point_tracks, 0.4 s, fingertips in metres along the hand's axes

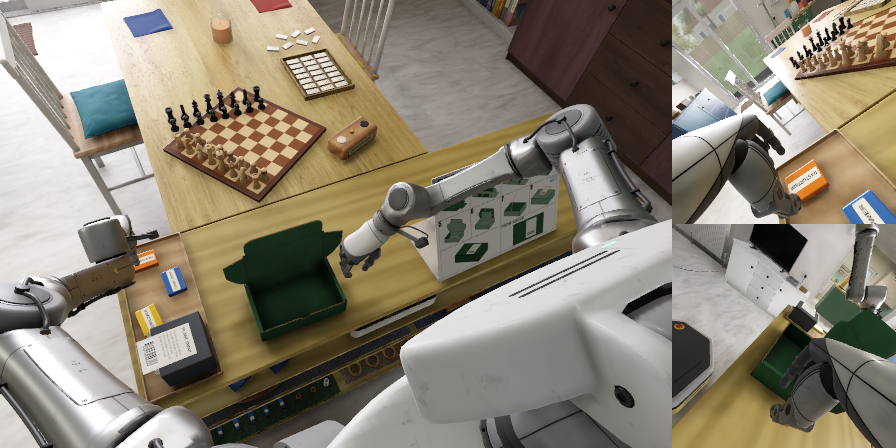R 53 114 1069, -6 57 82, -90 32 -29, 15, tips 15 29 134, 17 73 135, 7 47 80, -11 44 71. L -505 61 1082, -6 57 82, 44 75 -49, 40, tips 12 -12 134, 17 -90 136, 7 -47 81, -11 -44 71. Base. Camera 1779, 6 -57 -82
0: (361.8, 243.2, 0.971)
1: (362.7, 266.8, 1.074)
2: (350.1, 271.8, 1.064)
3 thumb: (0.015, 0.029, 0.134)
4 index: (0.017, 0.073, 0.135)
5 middle: (0.007, 0.047, 0.080)
6 ring: (-0.011, 0.044, 0.071)
10: (115.8, 219.4, 0.984)
11: (135.5, 256.8, 1.067)
12: (130.4, 238.2, 1.097)
13 thumb: (0.012, -0.012, 0.134)
14 index: (0.017, -0.090, 0.136)
15 middle: (0.007, -0.047, 0.081)
16 ring: (-0.011, -0.044, 0.071)
base: (0.000, 0.000, 0.000)

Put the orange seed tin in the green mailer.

0: (361.9, 243.3, 0.971)
1: (362.8, 266.9, 1.074)
2: (350.2, 271.9, 1.064)
5 middle: (0.007, 0.047, 0.079)
10: (126.0, 232.5, 1.031)
11: (144.0, 267.3, 1.115)
12: (138.8, 249.0, 1.144)
13 thumb: (0.013, -0.012, 0.134)
16 ring: (-0.011, -0.044, 0.072)
